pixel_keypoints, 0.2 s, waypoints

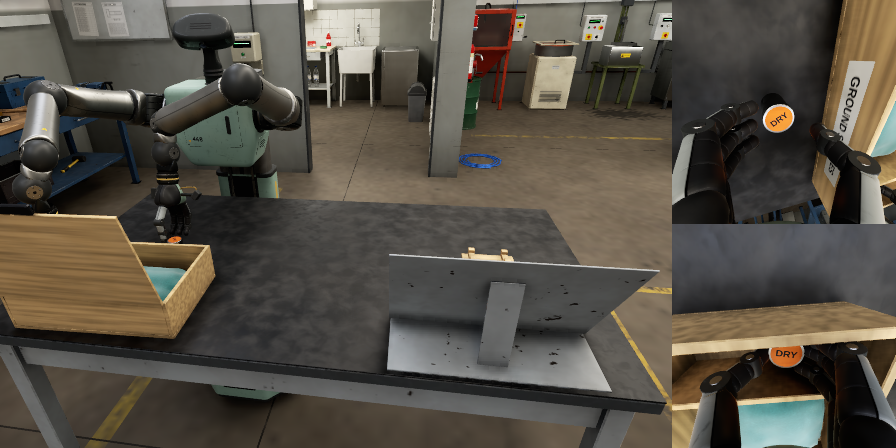R -701 119 1116, 5 87 49, 12 -49 86, 36, tips 0 -25 145, 23 19 145, 0 29 147, -23 18 146. L -482 26 1256, -2 97 23, -20 22 -95, 61, tips 0 40 145, 23 -37 146, 0 -39 146, -23 -37 146. Base. Camera 666, -3 -89 -46

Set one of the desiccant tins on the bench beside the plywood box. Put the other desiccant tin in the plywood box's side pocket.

R216507500224578497240556503t500499500i500501500m500501500r500502500 L339435496333501492350491499t500500499i500499500m500500500r500500500 B500499500
